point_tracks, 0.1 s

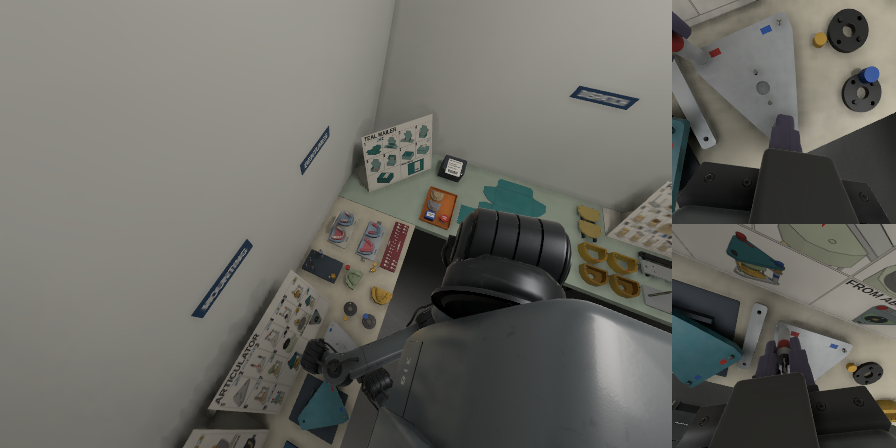R -58 473 814, 0 48 88, -10 -87 48, 17. L 78 488 846, -21 13 97, 86 -45 25, 0. Base. Camera 1019, 0 -48 -88
0: (316.5, 354.5, 0.708)
1: (319.3, 359.2, 0.805)
2: (318.7, 347.5, 0.822)
10: (366.8, 368.0, 0.730)
11: (357.9, 350.8, 0.848)
12: (353.5, 353.9, 0.843)
base: (0.000, 0.000, 0.000)

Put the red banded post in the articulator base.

0: (316.5, 354.4, 0.709)
1: (318.2, 356.3, 0.810)
2: (319.8, 350.1, 0.819)
10: (366.6, 367.7, 0.732)
11: (357.8, 350.5, 0.851)
12: (353.4, 353.7, 0.846)
